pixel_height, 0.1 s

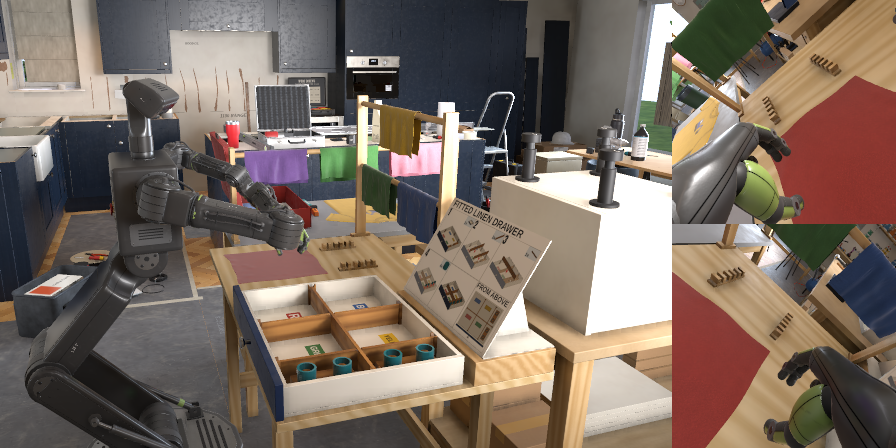R -144 609 1781, 0 100 0, 92 0 40, 52, tips 15 14 124, 24 81 125, 6 80 125, -10 40 66, -21 39 59. L -240 610 2020, 0 100 -1, -96 -1 -26, 51, tips 15 -14 125, 24 -80 126, 7 -80 126, -10 -40 66, -21 -39 60. Base. Camera 717, 0 28 96, 100 0 0

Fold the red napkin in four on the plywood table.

R286254085500504500501t500500500i500500500m500500500l499500500 L266233083500498500500t500500500i500500500m500500500r500500500l500500500 B500500500
